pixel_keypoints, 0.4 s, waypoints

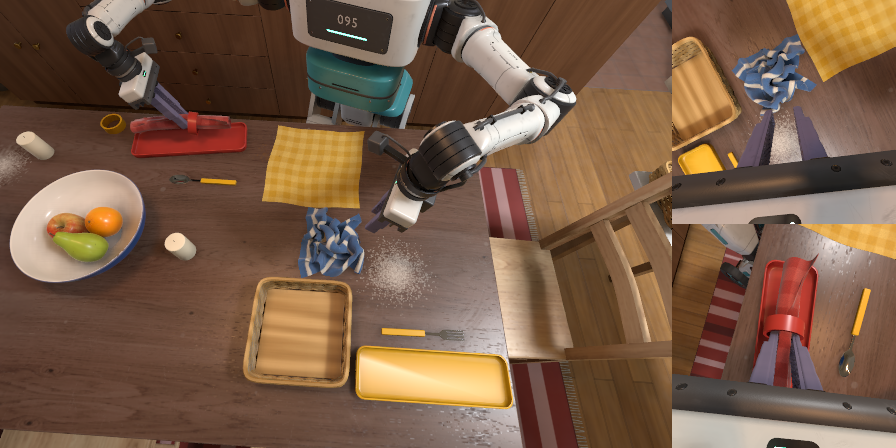R -422 -289 865, 32 38 87, 7 90 -43, 18. L 81 -11 640, -25 32 91, 38 -83 40, 30. Base. Camera 754, 2 -43 -90

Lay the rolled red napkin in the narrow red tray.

R312296502348338500348351504 L564455500542476500534506500 B500500500
